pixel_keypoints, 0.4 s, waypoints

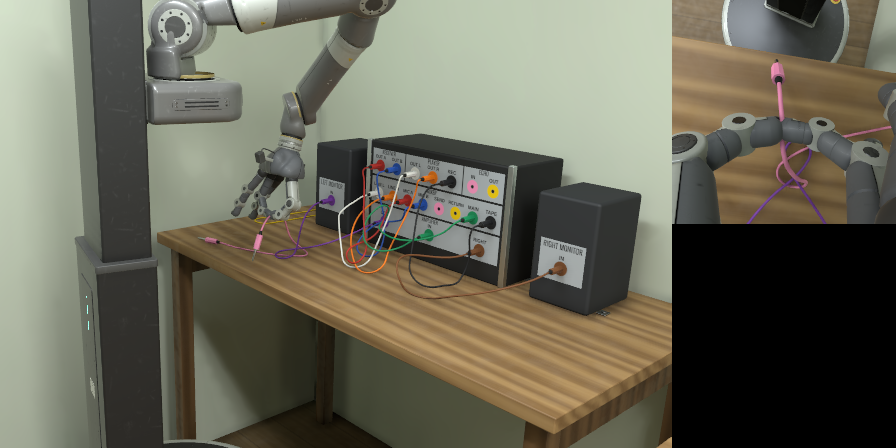R -160 -14 1817, -26 97 3, -73 -22 64, 0, tips 0 -12 156, 30 93 177, 0 5 159, -30 94 176. Camera 599, 3 -96 -27

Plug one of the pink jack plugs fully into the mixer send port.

R450397513439467515435464516t500519488i500500500m500470476r500500500
